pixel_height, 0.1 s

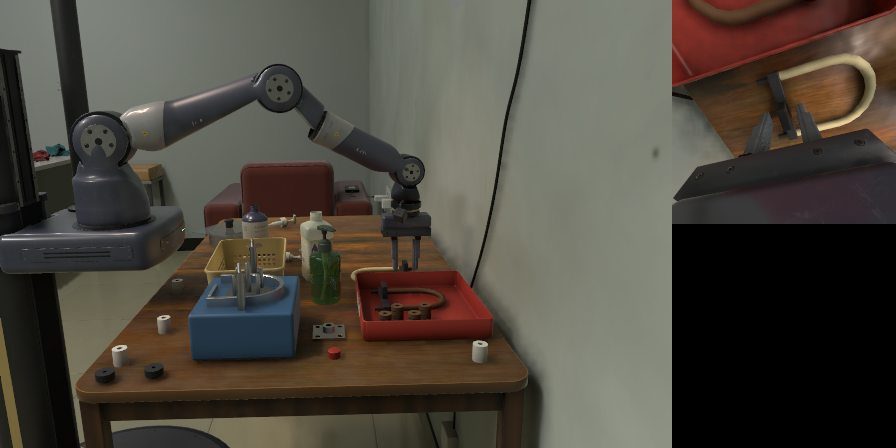R 156 379 1202, 0 100 0, -100 0 -2, 36. Base. Camera 414, 0 23 97, 100 2 0

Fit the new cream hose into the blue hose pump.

R404264032500500500500 B500500500
